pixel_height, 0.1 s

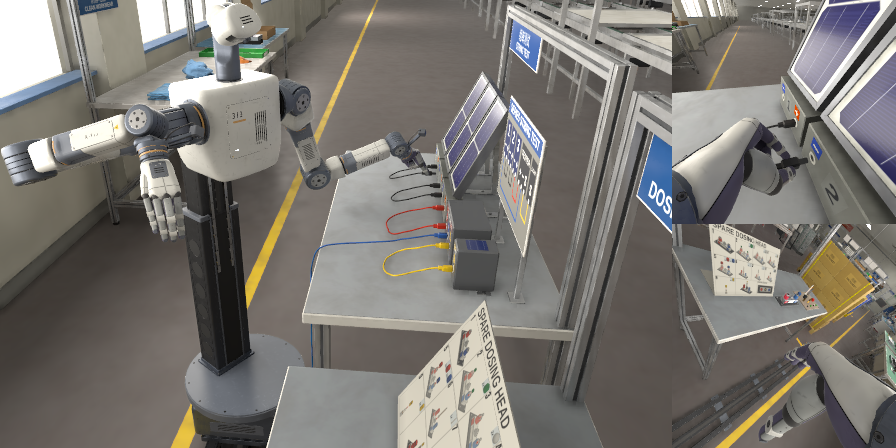R -351 538 1066, 0 100 0, 40 0 -92, 96, tips 15 -12 123, 21 106 124, 4 106 125, -13 107 122, -28 104 102. L 363 801 2050, 61 79 -4, -6 0 -100, 3, tips 15 -33 124, 16 -57 125, 7 -45 63, -10 -43 56, -22 -41 51. Base. Camera 863, 0 45 89, 100 0 0

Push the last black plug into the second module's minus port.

R173222325 L426170062500499500497t503471487i506528485m500501500r500500500l501500501 B500500500
